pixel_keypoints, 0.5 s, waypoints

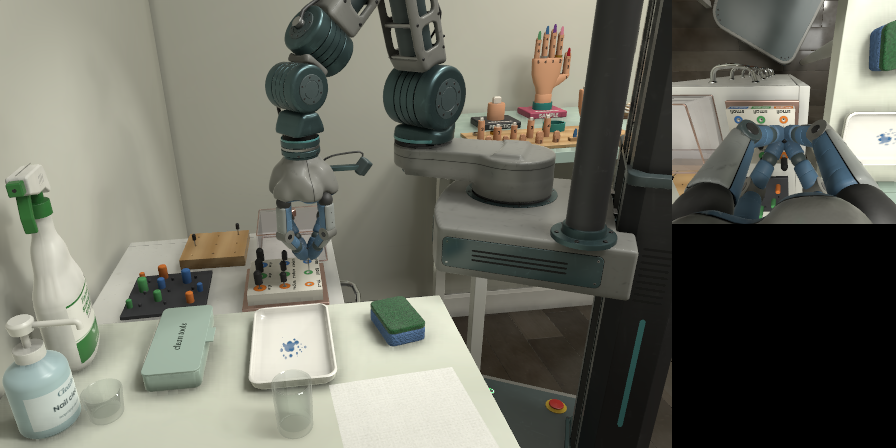R -47 39 882, 4 92 40, -64 33 -69, 2, tips 0 -10 157, 10 0 157, 0 11 157, -11 0 157. Base. Camera 485, -4 -92 -40

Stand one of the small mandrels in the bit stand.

R467457513475554511468560515t500511494i483500490m500482489r517500490 B500500500
